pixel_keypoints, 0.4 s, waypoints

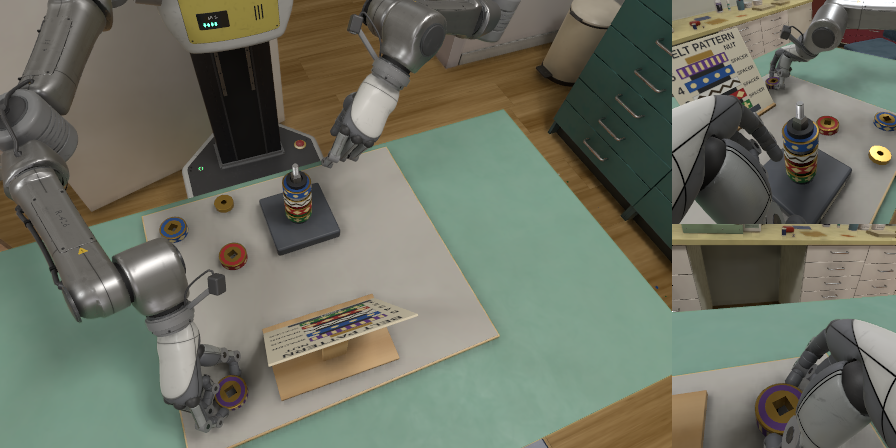R -161 262 681, 47 54 70, -17 83 -53, 29, tips 14 18 125, 17 80 123, 7 47 76, -11 43 68. L -12 -138 784, -51 38 77, 17 -83 53, 37, tips 13 -14 127, 16 -87 129, 7 -47 80, -11 -43 71. Base. Camera 1561, 3 -53 -84

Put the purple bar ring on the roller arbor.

R336689470396707473392742483t500507498i501492498m500500495r500501495 L526306589494345580489379580t500501500i500501500m500500500r500500500 B500500500
